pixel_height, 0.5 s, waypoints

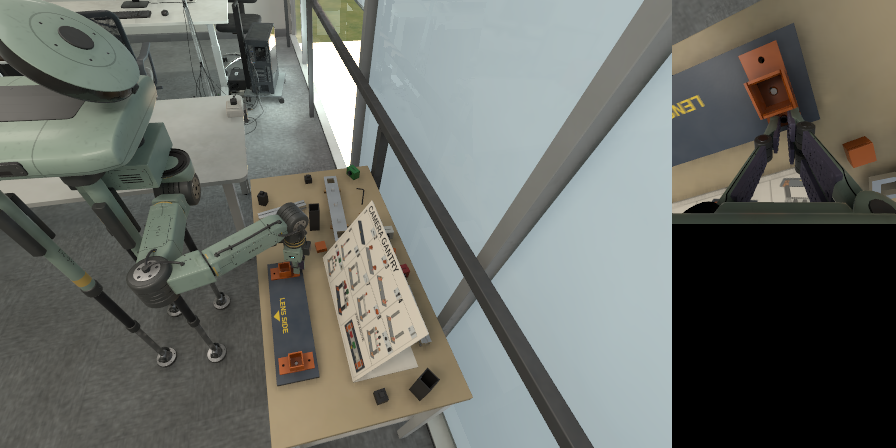R -96 900 579, 0 100 0, 15 0 99, 8. Base. Camera 939, 3 76 65, 100 -4 0

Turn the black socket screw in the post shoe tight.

R296267038500537500515
